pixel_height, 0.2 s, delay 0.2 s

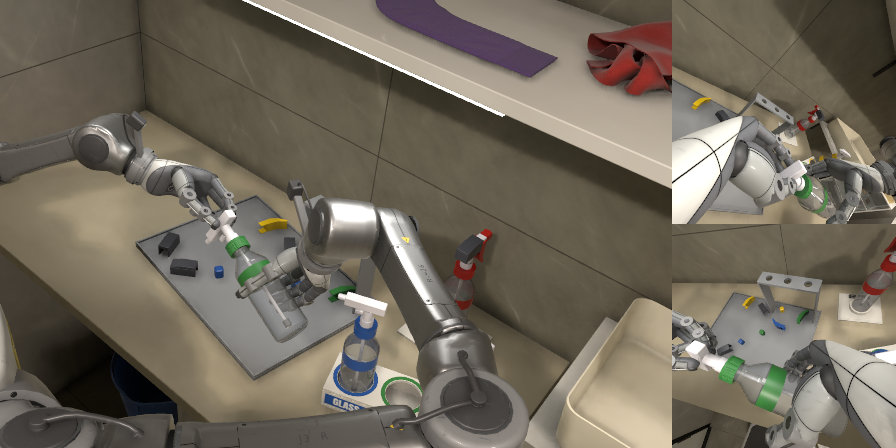R -38 771 775, -76 65 -3, 52 63 58, 72, tips 11 7 134, 25 95 135, 7 94 135, -11 96 131. L -113 725 883, 61 25 -76, -67 -34 -65, 11, tips 16 -34 134, 26 -62 136, 7 -61 135, -11 -47 60. Base. Camera 976, 6 63 78, 99 -10 0

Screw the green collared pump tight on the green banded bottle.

R294268256500500500500t500500500i500500500m500500500r500500500 L220219251500500500489t493479492i498509497m500509496r500500500 B500500500
